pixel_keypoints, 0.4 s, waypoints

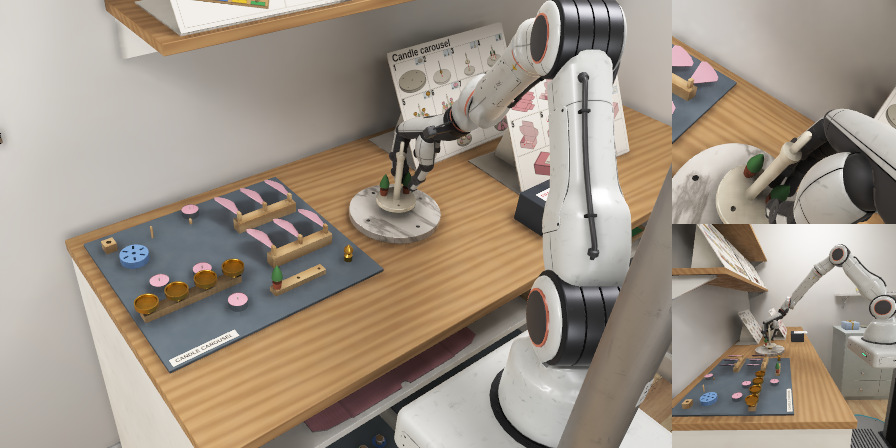R 163 -101 1485, -13 79 59, -54 -56 63, 12, tips 21 49 176, 34 81 178, 9 83 177, -15 61 79, -31 60 72. Base. Camera 898, 4 -80 -60

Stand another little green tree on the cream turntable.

R581365502573438504567431499t500503499i500498500m500498499r500500500l501499500 B500500500
